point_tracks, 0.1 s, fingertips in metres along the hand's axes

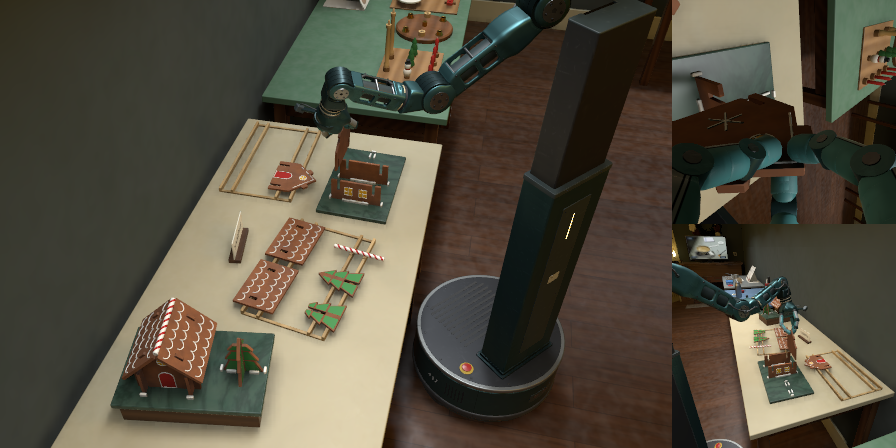R 16 -281 1852, 24 6 97, 68 -72 -13, 7, tips 0 -11 150, 10 6 151, -11 7 151. Base. Camera 1284, 0 -74 -68
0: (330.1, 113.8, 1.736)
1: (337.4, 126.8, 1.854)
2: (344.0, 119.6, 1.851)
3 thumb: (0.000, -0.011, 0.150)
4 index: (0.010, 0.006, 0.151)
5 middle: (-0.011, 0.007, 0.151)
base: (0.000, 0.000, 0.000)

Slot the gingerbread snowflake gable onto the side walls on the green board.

0: (331.9, 120.8, 1.733)
1: (338.4, 131.8, 1.851)
2: (343.2, 126.5, 1.849)
3 thumb: (-0.001, -0.009, 0.149)
4 index: (0.003, 0.008, 0.148)
5 middle: (-0.001, -0.001, 0.144)
